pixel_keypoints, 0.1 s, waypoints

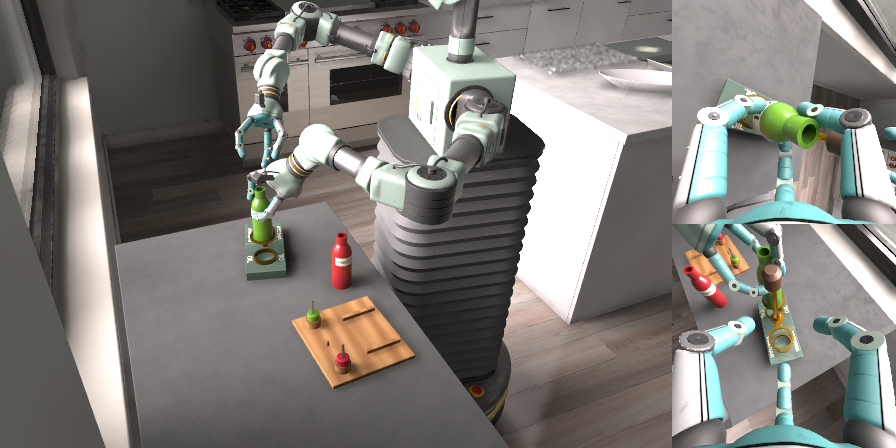R -188 -170 1444, -9 97 -25, -82 7 56, 74, tips 0 -45 147, 39 23 147, -39 23 146. L -178 -46 1346, -62 50 61, -70 -70 -12, 43, tips 0 25 144, 29 -15 146, -27 -14 146. Base. Camera 880, 0 -84 -55

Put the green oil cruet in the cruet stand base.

R430333500438394501412402498t500500500i500500500m500500500 L452430502417461503431483502t500498499i478504492m522503492 B500500500
